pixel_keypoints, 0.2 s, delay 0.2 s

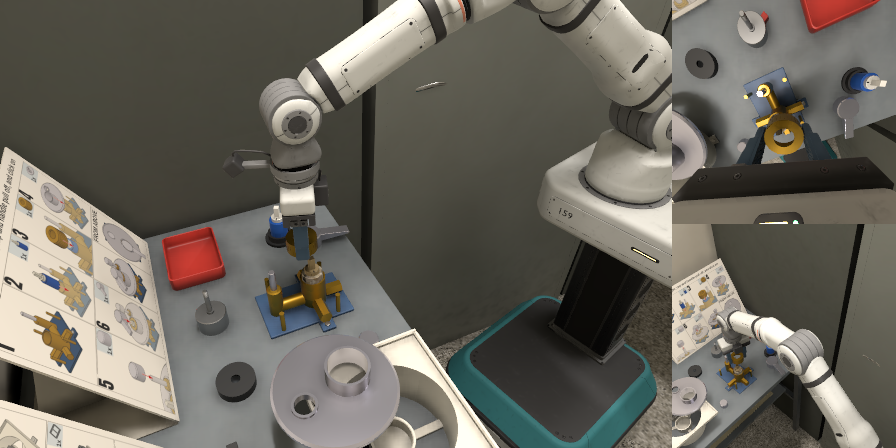R -55 26 763, 2 77 64, -9 -63 77, 49. Base. Camera 633, -3 -78 -63

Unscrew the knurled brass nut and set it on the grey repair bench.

R417430579424534578430500564 B500500500
